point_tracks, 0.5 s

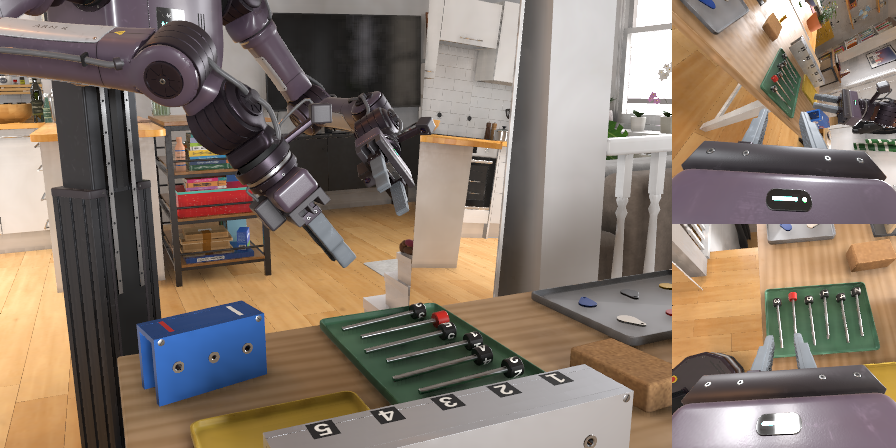R 3 34 764, 60 73 34, 34 16 -93, 28. L 88 -44 982, 7 60 -79, -56 -63 -53, 45. Camera 303, -2 -98 -21
0: (275.1, 176.2, 0.723)
1: (330.7, 247.2, 0.786)
2: (344.3, 255.0, 0.741)
10: (381.8, 154.8, 1.078)
11: (380.5, 180.8, 0.965)
12: (402.1, 208.3, 0.999)

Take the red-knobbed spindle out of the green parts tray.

0: (365.0, 193.5, 0.734)
1: (393.2, 275.0, 0.794)
2: (409.9, 285.8, 0.749)
10: (402.5, 162.9, 1.006)
11: (403.6, 197.6, 0.897)
12: (413.2, 229.2, 0.940)
